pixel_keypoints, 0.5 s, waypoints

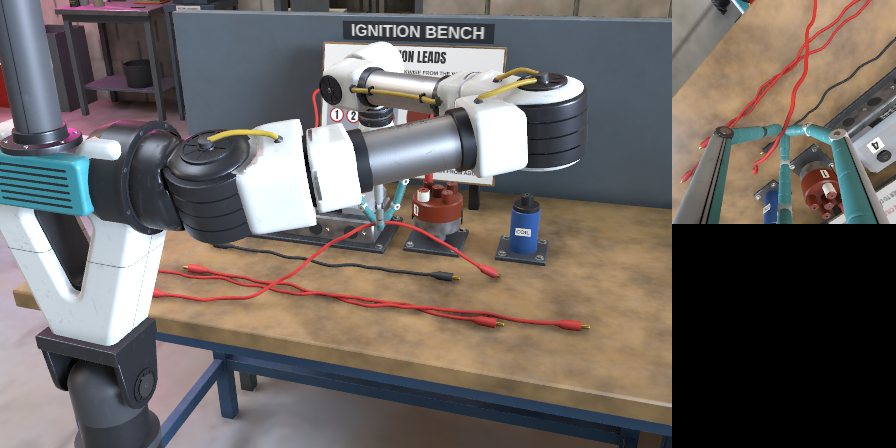R 80 -3 1278, 7 84 54, 3 -54 84, 3, tips 0 -10 198, 5 5 197, -4 5 197. Base. Camera 699, -4 -90 -43

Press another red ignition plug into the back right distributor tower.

R547487532548572531547564527t500508498i492493496m508493496 B500500500
